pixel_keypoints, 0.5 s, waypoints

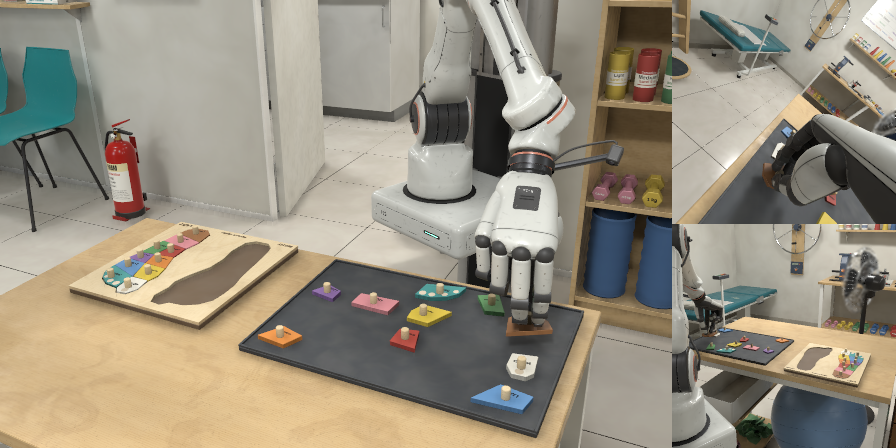R 281 123 994, 4 92 39, -35 38 -86, 2, tips 22 54 176, 33 77 178, 9 78 178, -14 58 90, -30 56 82. Camera 588, -4 -91 -40

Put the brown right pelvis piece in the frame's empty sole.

R629472556628577551624584556t500502499i500498499m500499499r500501498l501500498
